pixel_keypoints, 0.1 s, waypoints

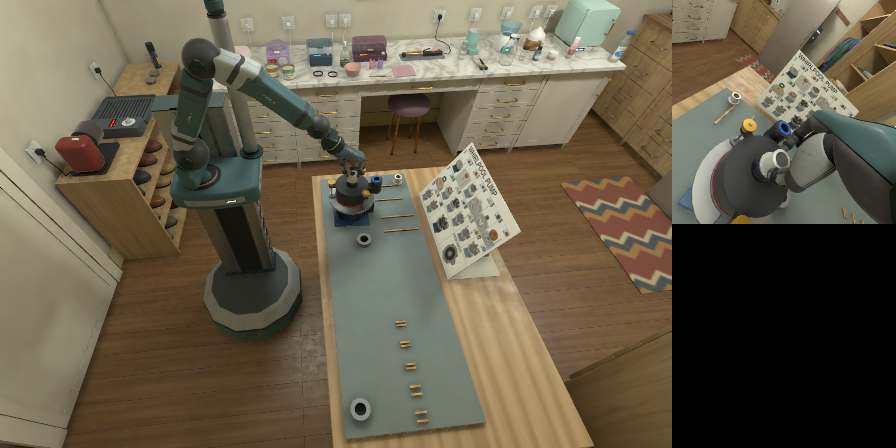R 59 -178 1186, 0 63 78, 100 2 -1, 13, tips 14 28 124, 15 66 125, 7 45 63. Base. Camera 1921, 0 -63 -78

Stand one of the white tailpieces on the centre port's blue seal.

R517384500509424500521424500t500498500i500502500m500499501 B500500500
